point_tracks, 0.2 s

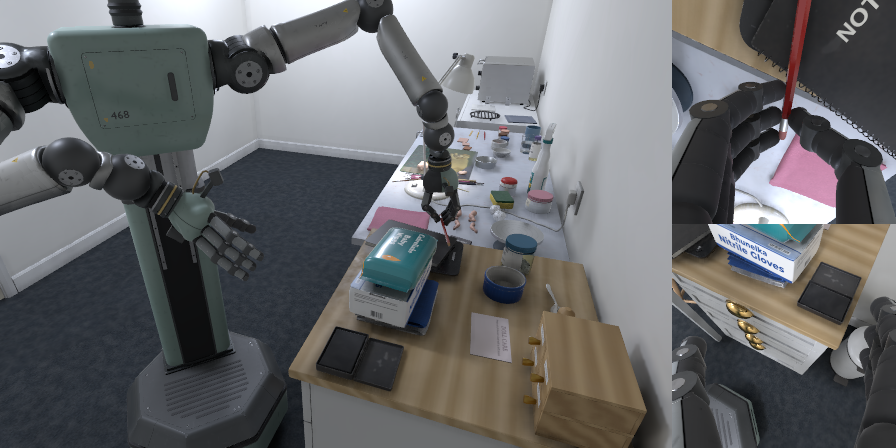R -164 38 774, 78 49 38, 18 41 -90, 126, tips 0 -75 145, 23 74 147, 0 74 147, -23 74 147. L 295 -21 1160, 15 87 48, -99 12 10, 3, tips 0 12 144, 23 -7 147, 0 -9 146, -23 -9 146. Camera 611, 0 -88 -48
0: (188.0, 210.8, 0.728)
1: (247.6, 226.8, 0.839)
2: (246.6, 262.6, 0.708)
3: (0.000, -0.075, 0.145)
4: (0.023, 0.074, 0.147)
5: (0.000, 0.074, 0.147)
6: (-0.023, 0.074, 0.147)
10: (439.2, 175.9, 1.102)
11: (436.4, 215.9, 1.161)
12: (444.8, 214.9, 1.158)
13: (0.000, 0.012, 0.144)
14: (0.023, -0.007, 0.147)
15: (0.000, -0.009, 0.146)
16: (-0.023, -0.009, 0.146)

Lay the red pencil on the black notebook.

0: (188.0, 210.9, 0.728)
1: (247.6, 226.9, 0.839)
2: (246.6, 262.7, 0.708)
10: (427.1, 176.2, 1.103)
11: (423.8, 215.9, 1.163)
12: (430.9, 214.9, 1.162)
13: (0.000, 0.002, 0.141)
14: (0.023, -0.001, 0.144)
15: (0.000, -0.003, 0.144)
16: (-0.023, -0.004, 0.144)
